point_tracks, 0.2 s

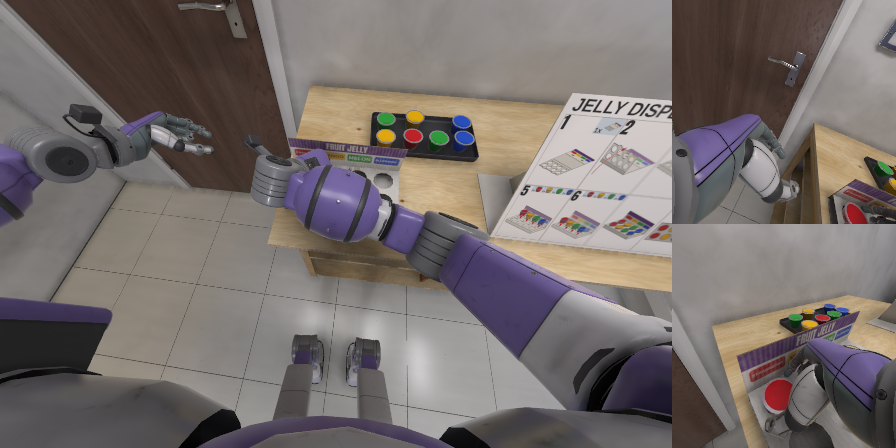R -76 -142 578, -29 -4 96, 84 -48 23, 42, tips 15 7 124, 15 86 125, 6 44 74, -10 40 66. L -283 -180 487, 76 6 65, 34 81 -48, 22, tips 15 -21 124, 15 -73 125, 7 -43 74, -10 -41 66. Base. Head 3 65. Camera 505, 0 -43 -90
0: (315.0, 156.6, 0.463)
1: (294.9, 173.2, 0.570)
2: (316.1, 162.8, 0.585)
3: (0.015, 0.007, 0.124)
4: (0.015, 0.086, 0.125)
5: (0.006, 0.044, 0.074)
6: (-0.010, 0.040, 0.066)
10: (130.5, 120.4, 0.409)
11: (205.7, 146.7, 0.477)
12: (204.4, 134.3, 0.497)
13: (0.015, -0.021, 0.124)
14: (0.015, -0.073, 0.125)
15: (0.007, -0.043, 0.074)
16: (-0.010, -0.041, 0.066)
base: (0.000, 0.000, 0.000)
head: (0.060, 1.127)

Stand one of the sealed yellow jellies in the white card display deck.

0: (314.9, 154.3, 0.455)
1: (294.5, 171.5, 0.563)
2: (316.0, 161.0, 0.577)
15: (0.006, -0.044, 0.074)
